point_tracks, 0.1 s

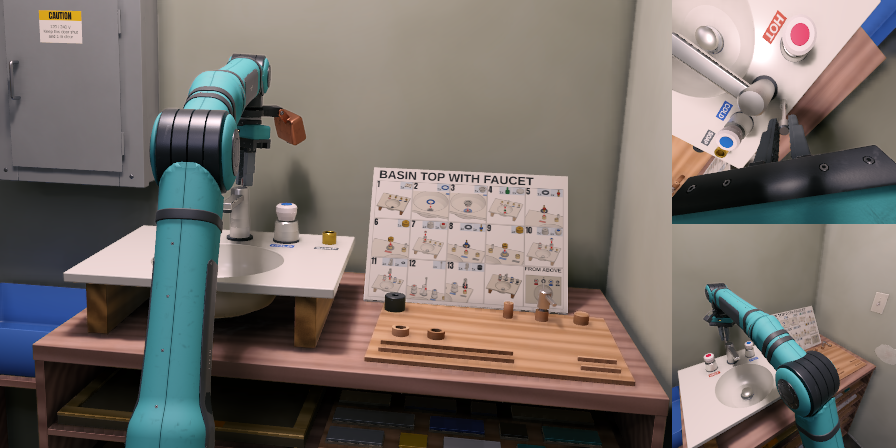R -198 -95 1692, -6 98 19, -69 -18 70, 14. Base. Camera 1328, 3 -98 -21
0: (245.6, 123.0, 1.669)
1: (248.3, 180.0, 1.679)
2: (238.5, 177.8, 1.704)
base: (0.000, 0.000, 0.000)

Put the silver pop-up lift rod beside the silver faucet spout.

0: (245.9, 123.9, 1.669)
1: (247.6, 180.6, 1.683)
2: (239.7, 178.8, 1.702)
